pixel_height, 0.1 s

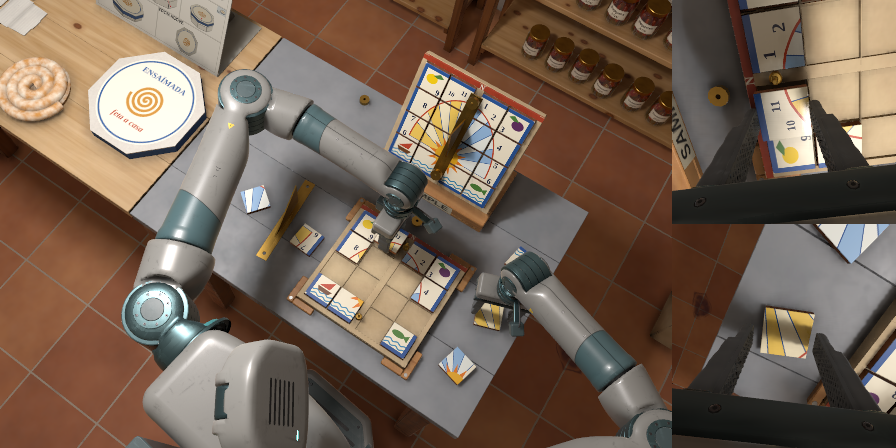R 351 1369 352, 0 100 0, -97 0 25, 68. L 135 1352 524, 0 100 0, -56 0 -83, 57. Base. Camera 1407, 1 93 38, 100 -1 0

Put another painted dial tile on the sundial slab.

R491311033 L391236050500500500490 B500500500
